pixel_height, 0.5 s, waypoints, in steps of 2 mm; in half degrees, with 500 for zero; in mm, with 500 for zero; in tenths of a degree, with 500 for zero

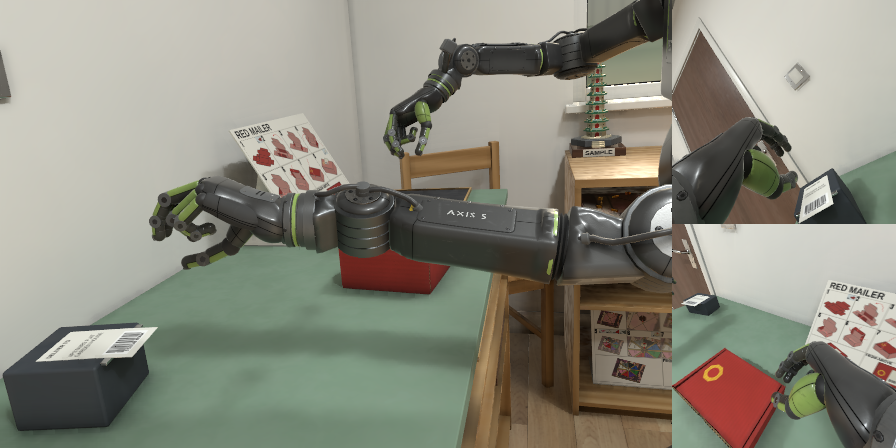R 132 151 1123, -10 86 -50, -98 0 19, 20, tips 15 29 125, 24 64 125, 6 65 125, -10 40 66, -21 39 60. L -201 170 632, -84 54 9, 54 84 -8, 29, tips 15 -25 124, 24 -69 125, 6 -69 125, -9 -40 66, -21 -39 60. Base. Camera 1132, -2 25 97, 100 10 0

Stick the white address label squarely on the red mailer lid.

R411184455500500500501t499500499i499501500m500500500r500500500l500500500 L184301447502496501501t500500500i500500500m500500499r500500500l500500500 B500500500
